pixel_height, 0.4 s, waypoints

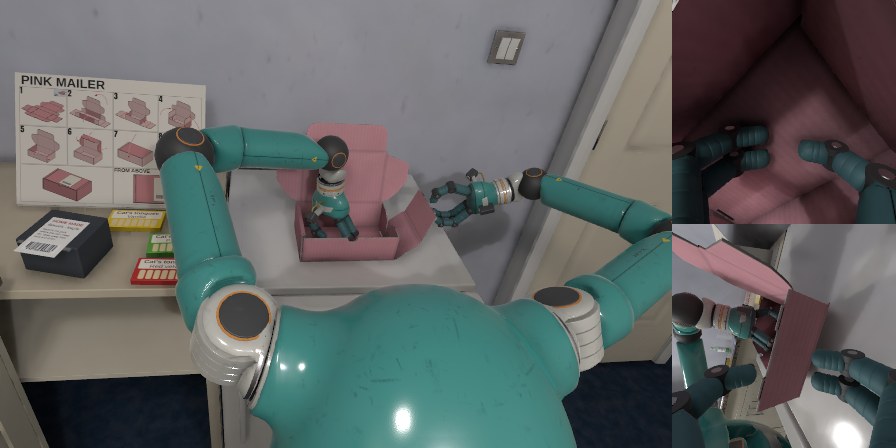R 277 524 888, -93 36 -3, 33 87 37, 46, tips 0 -32 129, 12 31 131, -12 31 131. L 54 624 857, 9 99 5, -81 5 58, 24, tips 0 21 129, 12 -21 130, -12 -19 131. Base. Camera 627, 6 55 83, 99 -11 0

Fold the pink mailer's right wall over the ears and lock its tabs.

R433214083499498505499i500500500m500500499 L328244000499500500494t500497499i500502499m500502499 B500500500
